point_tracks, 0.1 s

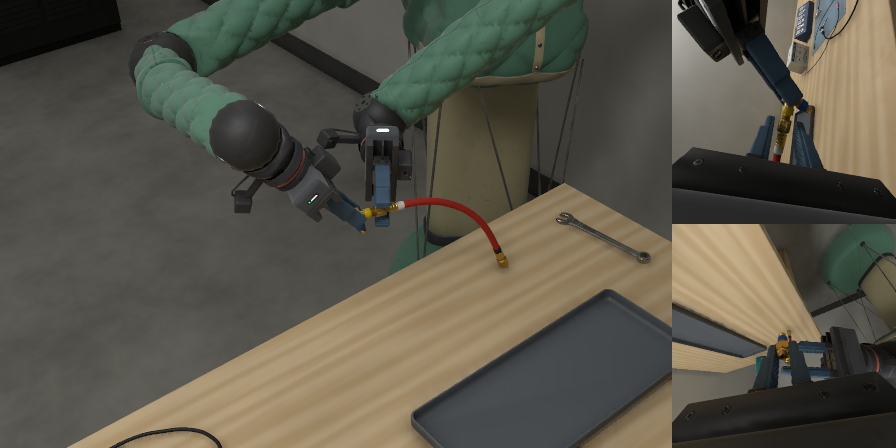R 24 -14 1135, 66 46 60, -31 -56 77, 15. L 66 -21 1149, -2 71 -70, 0 70 71, 27. Camera 1663, -5 -80 -60
0: (292.7, 170.0, 1.063)
1: (356.1, 219.8, 1.121)
2: (347.9, 205.9, 1.149)
10: (380.3, 153.0, 1.233)
11: (381.0, 220.2, 1.166)
12: (382.2, 196.3, 1.132)

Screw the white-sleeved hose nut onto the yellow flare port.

0: (292.3, 169.6, 1.063)
1: (354.1, 216.4, 1.127)
2: (349.4, 208.5, 1.142)
10: (382.5, 138.7, 1.208)
11: (379.7, 216.2, 1.168)
12: (384.3, 199.0, 1.128)
